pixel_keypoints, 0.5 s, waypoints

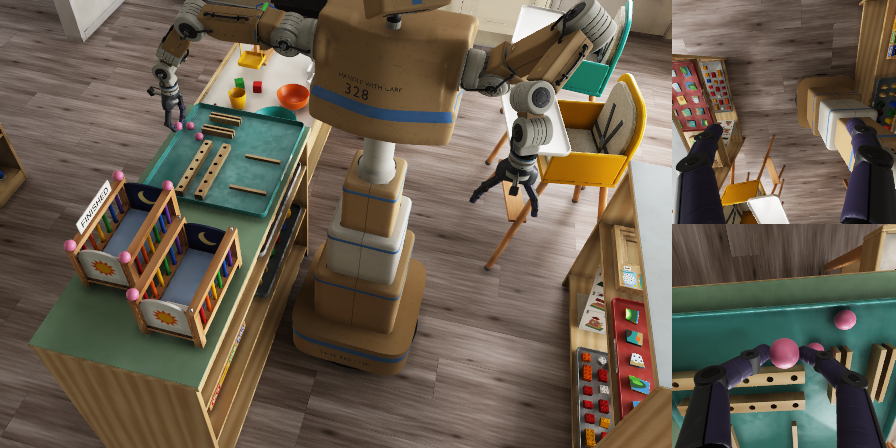R -560 -349 2037, -3 65 76, 35 -70 62, 25, tips 0 -21 145, 0 21 146. L 412 -46 1412, -3 65 76, -96 -23 16, 126, tips 0 75 146, 0 -74 147. Base. Camera 1439, 4 -65 -76

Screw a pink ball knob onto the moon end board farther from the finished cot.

R349342426354389432355380428t500515494i500477491 L679417500636461499696481499 B500500500
